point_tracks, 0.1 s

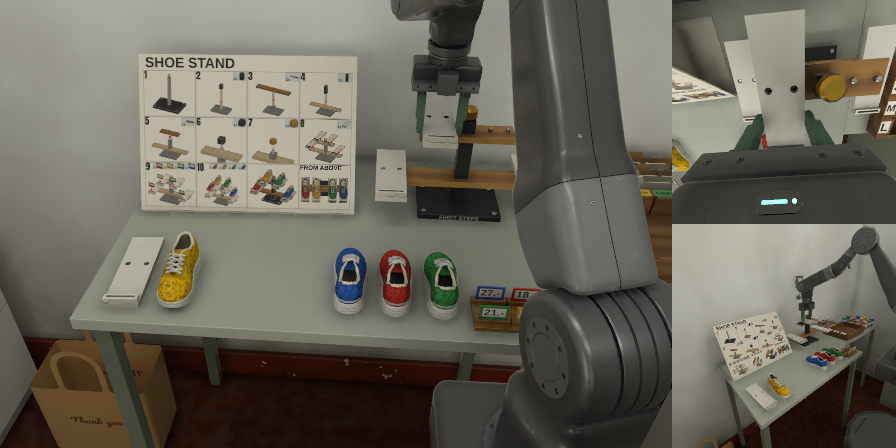R 183 -173 1058, -1 80 60, 100 5 -5, 57. Base. Camera 687, 0 -80 -60
0: (446.5, 59.4, 0.987)
1: (416.4, 124.0, 1.060)
2: (460.2, 125.8, 1.056)
base: (0.000, 0.000, 0.000)

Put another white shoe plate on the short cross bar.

0: (446.0, 60.3, 0.987)
1: (419.3, 124.9, 1.060)
2: (456.8, 126.4, 1.057)
